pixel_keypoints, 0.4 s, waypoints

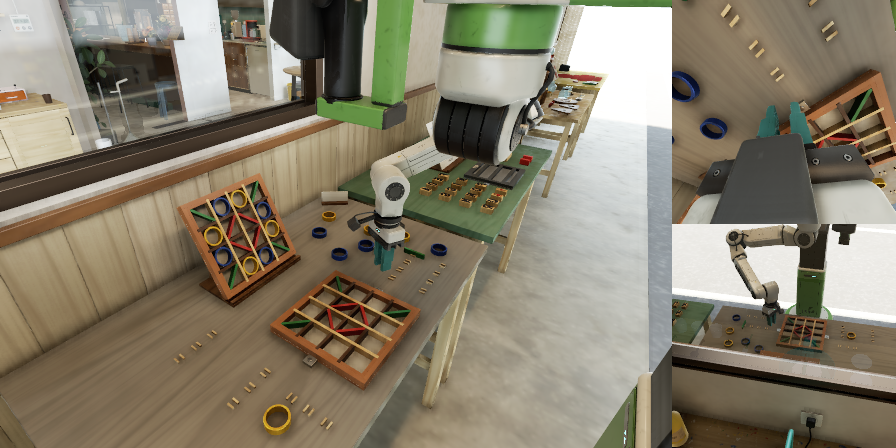R 123 103 973, -2 86 51, 45 46 -77, 20. Base. Camera 650, 2 -86 -51

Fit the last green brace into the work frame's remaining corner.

R565482553560532551563544549
